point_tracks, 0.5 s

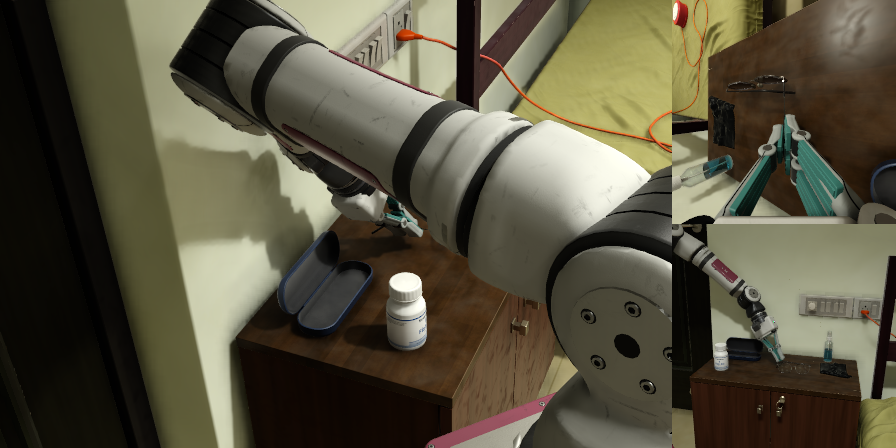R 99 1 1249, 52 43 74, -31 90 -31, 0. Camera 725, -7 -83 -55
0: (362.5, 184.4, 1.161)
1: (406.5, 217.1, 1.252)
2: (402.5, 229.9, 1.246)

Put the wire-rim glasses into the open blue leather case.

0: (369.1, 165.6, 1.071)
1: (390.0, 201.3, 1.180)
2: (382.6, 213.5, 1.175)
